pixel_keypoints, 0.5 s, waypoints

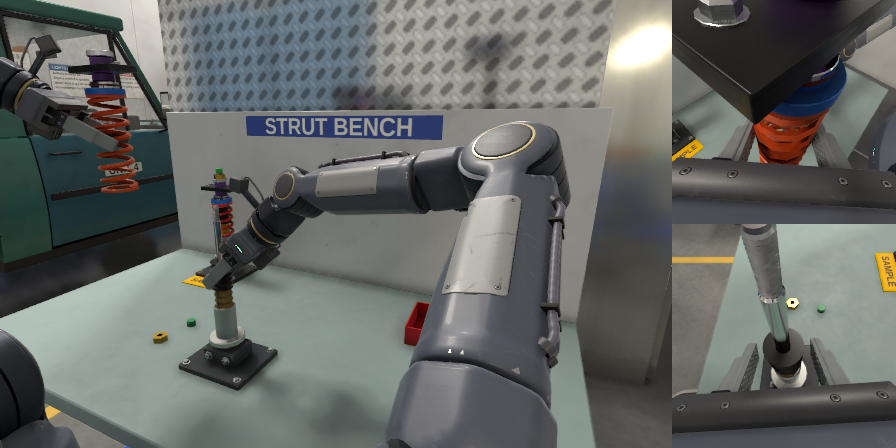R -203 88 707, -68 61 41, 32 -26 91, 56. L -370 -138 666, 83 46 30, 20 26 -94, 57. Base. Camera 455, -1 -96 -27

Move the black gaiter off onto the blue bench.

R426512500376581516393564486 L203315499272376506286373492
